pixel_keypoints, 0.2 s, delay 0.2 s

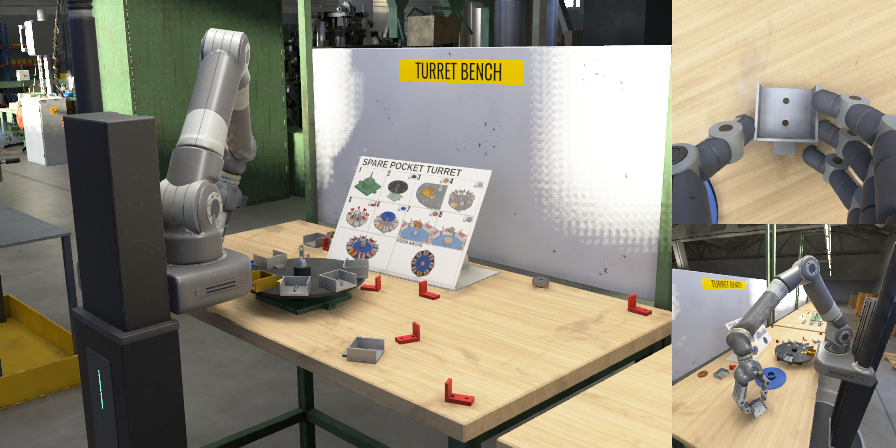R -347 53 2196, -30 94 15, -23 -22 95, 55, tips 0 -38 176, 30 33 177, 0 40 178, -30 31 177. Base. Camera 1450, -3 -97 -23

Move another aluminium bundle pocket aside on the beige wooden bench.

R393472503376535504375526498t500506499i500499500m500491498r500501501 B500500500
